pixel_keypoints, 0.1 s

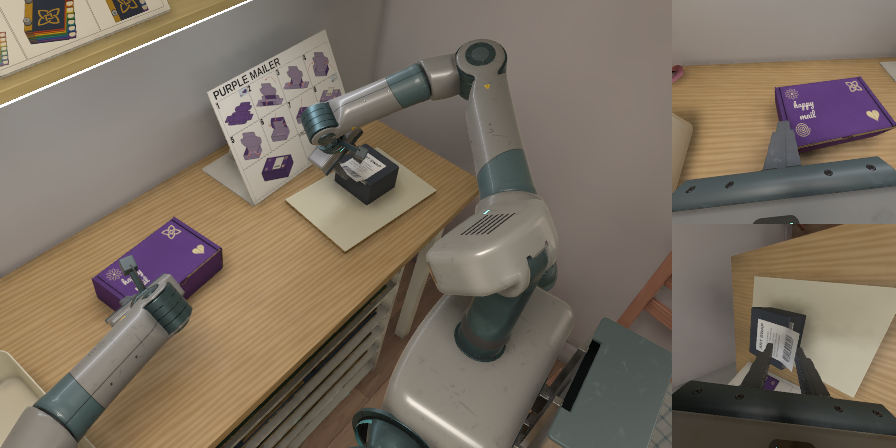R 35 -141 1486, 25 25 94, -64 77 -3, 41. L -406 155 1188, -51 7 86, 66 -60 45, 0. Base. Camera 1097, 10 -68 -73

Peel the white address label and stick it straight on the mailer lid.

R501385499521398499505426499 L307625510298618509290628509 B500500500
